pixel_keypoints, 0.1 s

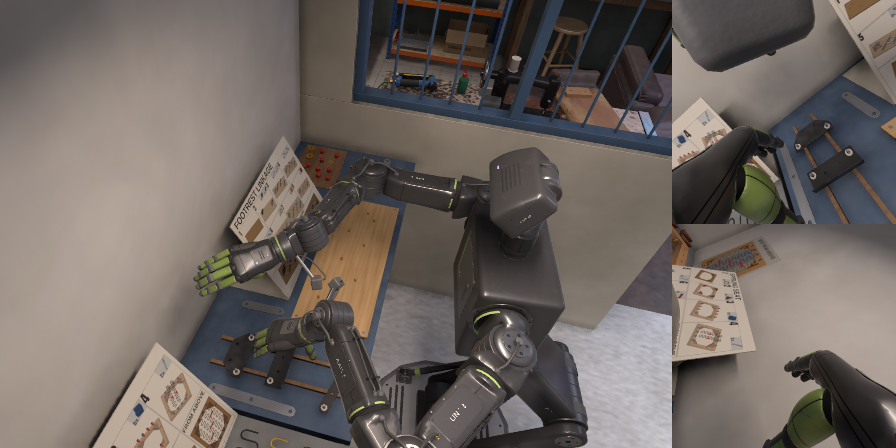R -246 133 1043, -73 45 51, -54 8 -84, 96, tips 15 -12 123, 21 106 124, 4 106 125, -13 107 122, -28 104 102. L -110 285 1079, -4 70 71, 97 21 -16, 96, tips 15 12 123, 21 -106 124, 4 -106 125, -13 -107 122, -28 -104 102. Base. Camera 1950, 4 -70 -71

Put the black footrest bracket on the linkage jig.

R418555509418592511372598537t500500500i500500500m500500500r500500500l500500500 L449642501475696501427677501t500500500i500500500m500500500r500500500l500500500 B500500500
